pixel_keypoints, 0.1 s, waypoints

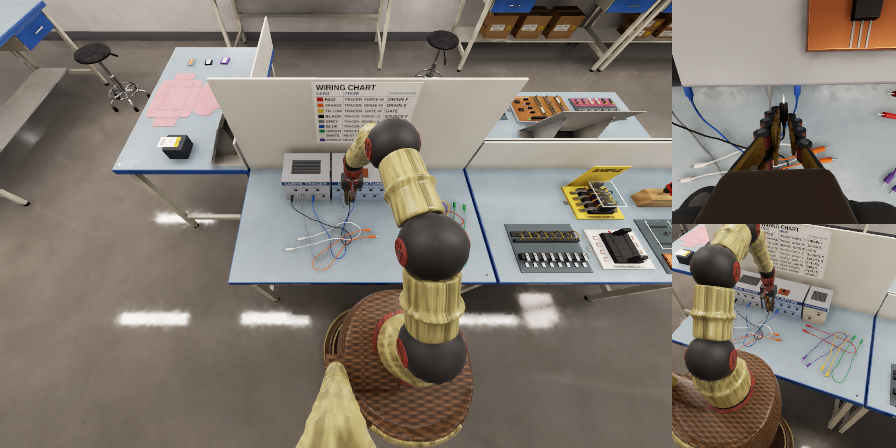R 66 -120 1155, -1 43 90, 100 -2 2, 11. Base. Head 0 63. Camera 1084, 0 -45 -90

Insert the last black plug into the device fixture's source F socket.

R514437504510459503514459503 B500499500 E498500
